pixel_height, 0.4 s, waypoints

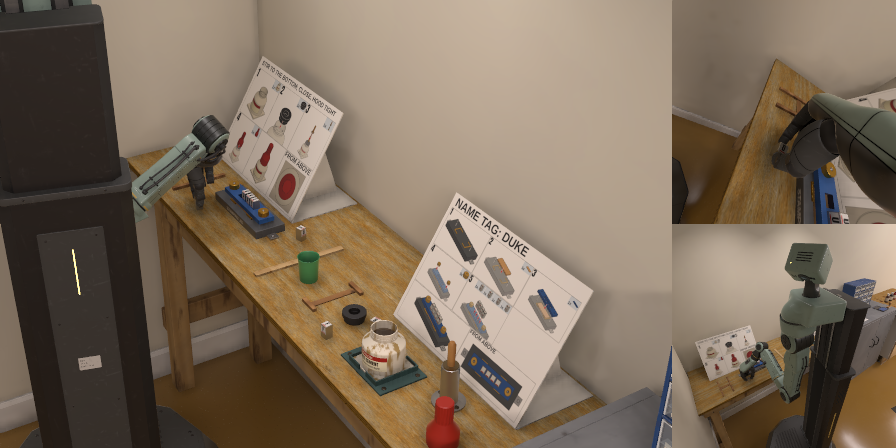R -350 1332 2346, 0 100 0, -31 0 95, 6, tips 20 37 148, 21 73 150, 8 52 90, -13 48 79. Base. Camera 1366, 0 52 86, 100 0 0

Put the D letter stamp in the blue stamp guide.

R197196035500500500494t500509498i501489497m500500497r500500497 B500500500
